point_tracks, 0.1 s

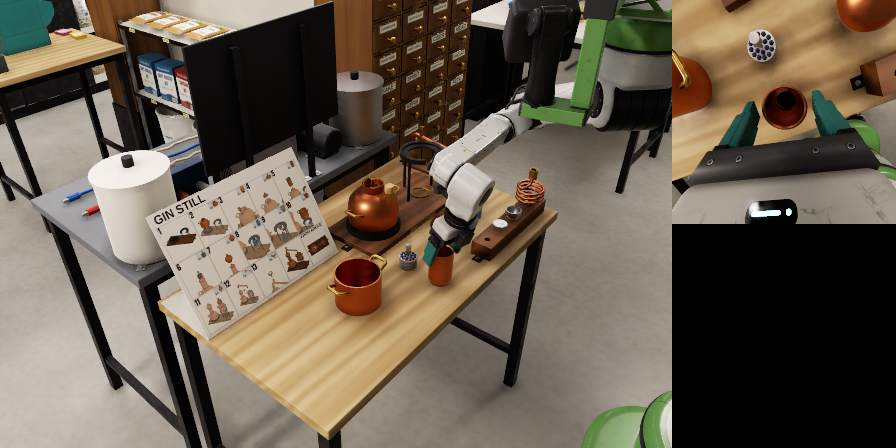R 250 68 1369, -14 64 75, 83 -34 44, 75. Base. Camera 921, -4 -83 -56
0: (456.3, 218.7, 1.279)
1: (425.9, 259.0, 1.348)
2: (455.9, 244.6, 1.390)
base: (0.000, 0.000, 0.000)

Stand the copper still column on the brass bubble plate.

0: (455.6, 221.0, 1.285)
1: (425.3, 261.0, 1.355)
2: (455.2, 246.6, 1.397)
